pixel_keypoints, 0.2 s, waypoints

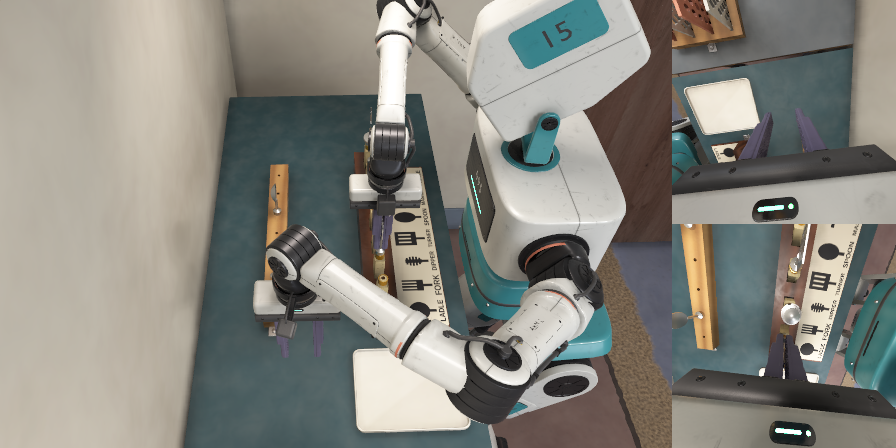R 89 34 1243, 0 67 74, 100 -2 2, 4. L -59 209 1049, -1 66 75, -100 2 -2, 43. Base. Camera 1106, 0 -66 -75

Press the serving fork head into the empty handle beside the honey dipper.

R547464503538525503547525503 L461625500445683500482682500 B500500500
